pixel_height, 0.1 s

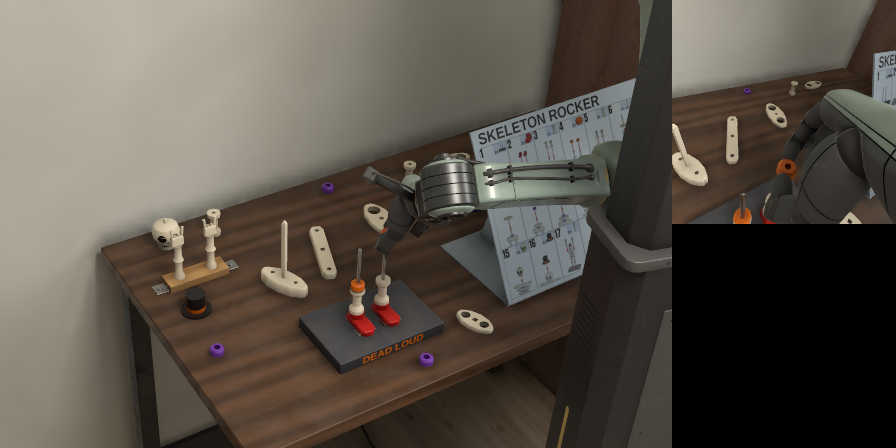R 112 1044 1375, -38 91 13, 31 -1 95, 8, tips 22 36 128, 24 73 131, 8 53 81, -13 50 72. Base. Camera 1216, 2 60 80, 100 -3 0

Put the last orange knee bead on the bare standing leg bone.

R384238170500500499498t500501500i500498499m500500500r500500500 B500500500
